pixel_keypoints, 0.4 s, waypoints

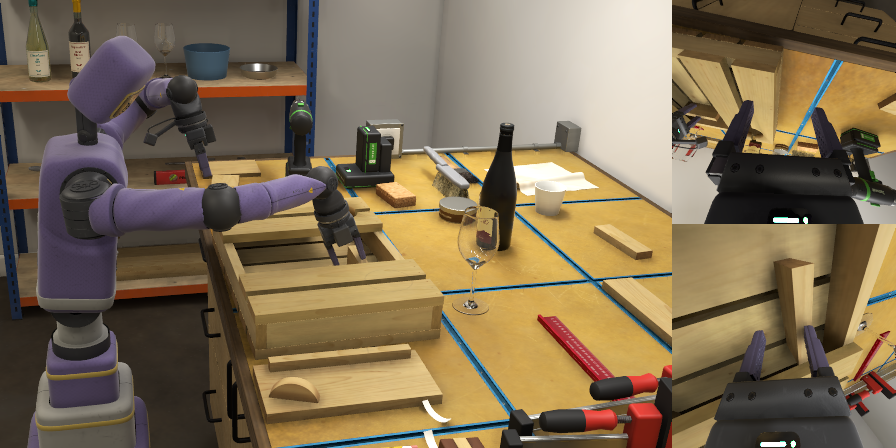R 26 69 1710, 30 84 46, 92 -39 10, 44. L -292 -125 1880, 23 92 31, -24 -26 94, 68. Camera 803, 4 -92 -39

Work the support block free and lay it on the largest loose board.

R490462513495545511520528511 L354338500
